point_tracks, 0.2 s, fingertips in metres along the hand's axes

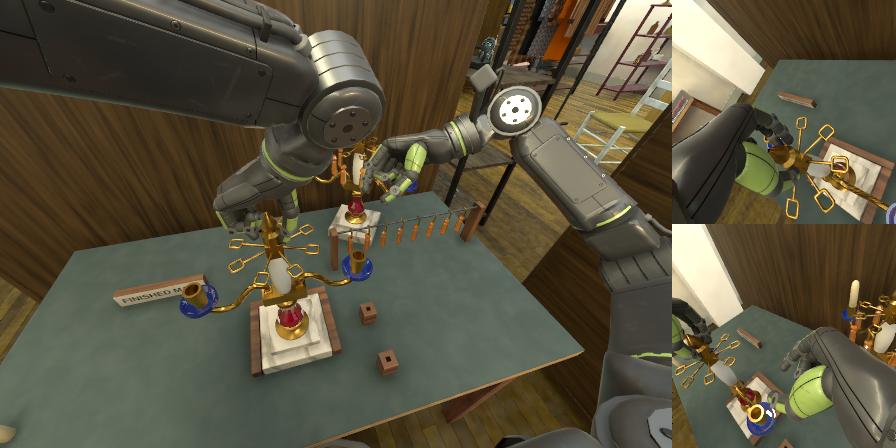R 69 -56 438, -56 83 7, -67 -50 56, 16, tips 15 25 124, 15 69 125, 6 44 74, -10 40 66, -21 39 60. L -95 11 367, 0 75 67, 94 22 -24, 30, tips 15 -24 124, 24 -69 125, 6 -69 125, -10 -40 66, -21 -39 60. Base. Head -15 42. Camera 570, 0 -74 -67
0: (416.1, 130.5, 0.430)
1: (383.6, 194.7, 0.428)
2: (367.8, 185.8, 0.448)
3 thumb: (0.015, 0.025, 0.124)
4 index: (0.015, 0.069, 0.125)
5 middle: (0.006, 0.044, 0.074)
6 ring: (-0.010, 0.040, 0.066)
7 little: (-0.021, 0.039, 0.060)
10: (250.3, 153.5, 0.287)
11: (284.3, 235.0, 0.361)
12: (253.7, 227.1, 0.373)
13 thumb: (0.015, -0.024, 0.124)
14 index: (0.024, -0.069, 0.125)
15 middle: (0.006, -0.069, 0.125)
16 ring: (-0.010, -0.040, 0.066)
17 little: (-0.021, -0.039, 0.060)
base: (0.000, 0.000, 0.000)
head: (-0.263, 0.731)

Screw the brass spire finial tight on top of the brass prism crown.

0: (394.1, 133.6, 0.422)
1: (355.4, 193.9, 0.407)
2: (340.3, 184.2, 0.427)
3 thumb: (0.015, 0.025, 0.125)
5 middle: (0.006, 0.044, 0.075)
6 ring: (-0.010, 0.040, 0.067)
10: (250.2, 153.5, 0.287)
11: (284.0, 234.8, 0.361)
12: (253.9, 227.1, 0.373)
13 thumb: (0.015, -0.025, 0.124)
14 index: (0.024, -0.068, 0.125)
